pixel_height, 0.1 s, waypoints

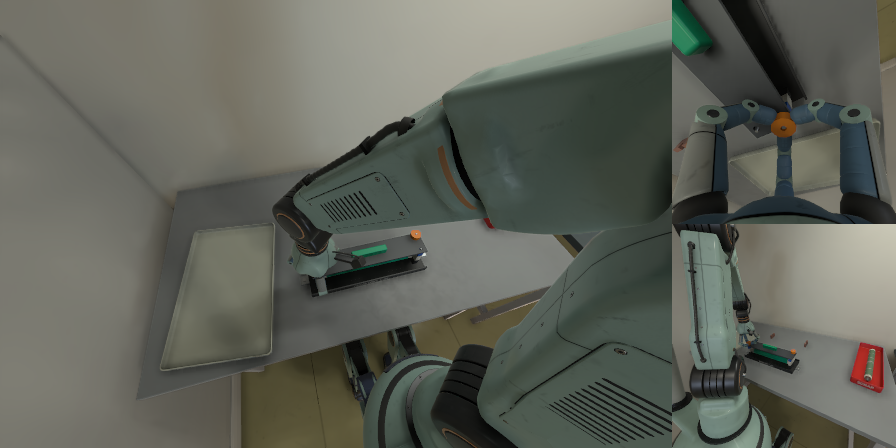R -44 510 202, -1 100 0, -71 0 -71, 19, tips 0 -18 131, 15 7 131, -15 10 131. Base. Head -14 56. Camera 591, 0 83 56, 100 0 0

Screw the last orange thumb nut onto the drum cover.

R316272082499554500486t500510494i485494490m513490490 B500500500 E501497
